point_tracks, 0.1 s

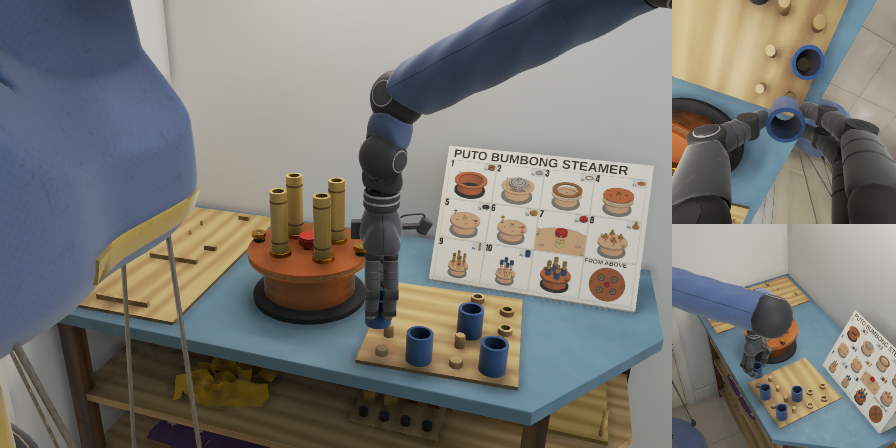R 74 134 1152, 0 92 40, 1 40 -92, 37, tips 0 -30 176, 15 29 178, -15 29 178. Base. Camera 696, 0 -92 -40
0: (379.4, 237.4, 1.103)
1: (376.4, 291.3, 1.178)
2: (378.6, 307.9, 1.125)
3: (0.000, -0.030, 0.176)
4: (0.015, 0.029, 0.178)
5: (-0.015, 0.029, 0.178)
base: (0.000, 0.000, 0.000)

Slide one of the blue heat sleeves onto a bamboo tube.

0: (363.7, 205.9, 1.094)
1: (361.8, 264.4, 1.161)
2: (363.8, 275.7, 1.122)
3: (0.000, -0.022, 0.173)
4: (0.015, 0.022, 0.176)
5: (-0.015, 0.021, 0.176)
